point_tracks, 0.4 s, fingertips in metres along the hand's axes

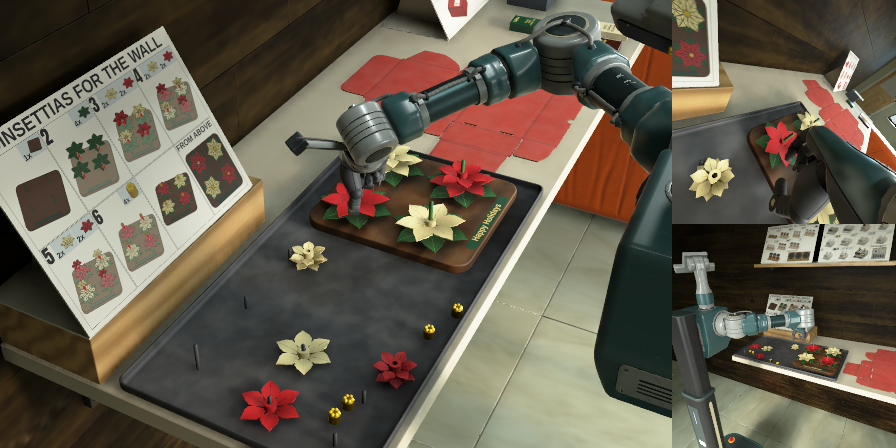R 27 -34 1472, 1 80 60, -3 -60 80, 14, tips 17 27 106, 17 68 107, 7 43 74, -10 40 66, -22 39 59. Base. Camera 955, -1 -80 -60
0: (352.1, 139.3, 1.400)
1: (352.2, 208.0, 1.459)
2: (351.3, 196.0, 1.486)
3 thumb: (0.017, 0.027, 0.106)
4 index: (0.017, 0.068, 0.107)
5 middle: (0.007, 0.043, 0.074)
6 ring: (-0.010, 0.040, 0.066)
7 little: (-0.022, 0.039, 0.059)
base: (0.000, 0.000, 0.000)

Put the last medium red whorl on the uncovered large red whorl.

0: (328.8, 176.1, 1.318)
1: (330.1, 247.5, 1.376)
2: (329.6, 233.9, 1.404)
3 thumb: (0.017, 0.026, 0.106)
4 index: (0.018, 0.068, 0.107)
5 middle: (0.007, 0.043, 0.073)
6 ring: (-0.010, 0.041, 0.065)
7 little: (-0.021, 0.039, 0.059)
